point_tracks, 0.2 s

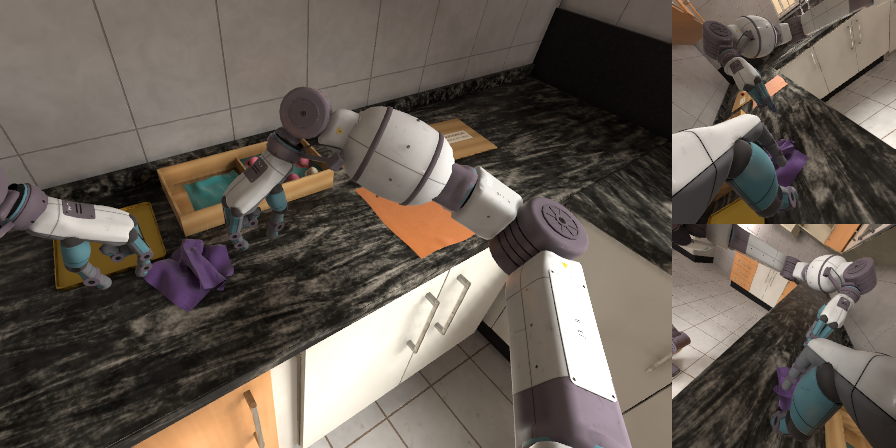R -150 24 725, -7 72 69, -84 32 -43, 22, tips 21 29 153, 22 87 155, 9 54 93. L -365 84 646, -8 71 70, -86 31 -41, 21, tips 22 -29 153, 23 -86 155, 9 -55 93. Base. Camera 662, 7 -72 -70
0: (251.2, 186.1, 0.642)
1: (266.4, 231.9, 0.733)
2: (246.1, 239.2, 0.716)
3: (0.021, 0.029, 0.153)
4: (0.022, 0.087, 0.155)
5: (0.009, 0.054, 0.093)
10: (95.2, 222.5, 0.562)
11: (107.7, 277.0, 0.638)
12: (133.9, 268.2, 0.654)
13: (0.022, -0.029, 0.153)
14: (0.023, -0.086, 0.155)
15: (0.009, -0.055, 0.093)
base: (0.000, 0.000, 0.000)

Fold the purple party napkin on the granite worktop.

0: (251.5, 186.0, 0.643)
1: (266.6, 231.8, 0.734)
2: (246.2, 239.2, 0.717)
3: (0.021, 0.028, 0.153)
10: (116.5, 226.4, 0.582)
11: (127.6, 277.8, 0.659)
12: (150.0, 271.1, 0.673)
13: (0.022, -0.032, 0.153)
14: (0.023, -0.082, 0.155)
